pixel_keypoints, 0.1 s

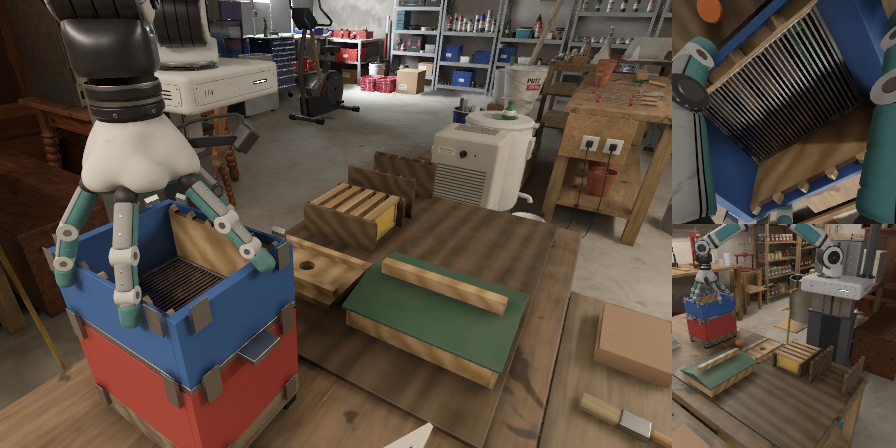R -182 34 429, 0 88 47, -54 40 -74, 158, tips 0 -94 145, 110 -36 132, 52 73 147, -52 73 146, -110 -36 131. Base. Camera 467, 1 -88 -47

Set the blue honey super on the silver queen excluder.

R304385504389500498250613510t500540508i495501504m505473504r495472504l506502505 B500500500
